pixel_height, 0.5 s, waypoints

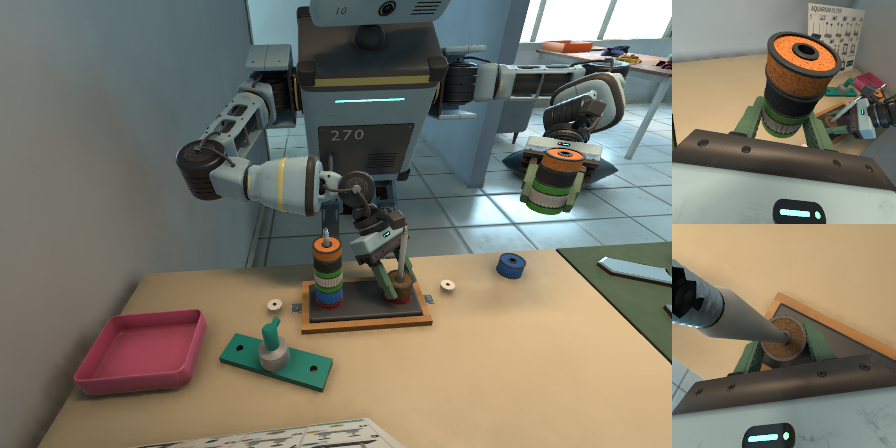R 117 458 462, 40 80 -44, -72 -1 -69, 53. L 343 271 467, -50 40 -77, -84 -1 54, 52. Base. Camera 511, -1 56 83, 100 2 0

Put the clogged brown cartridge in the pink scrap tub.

R401273081500500500496 L546197240500501500496 B500500500
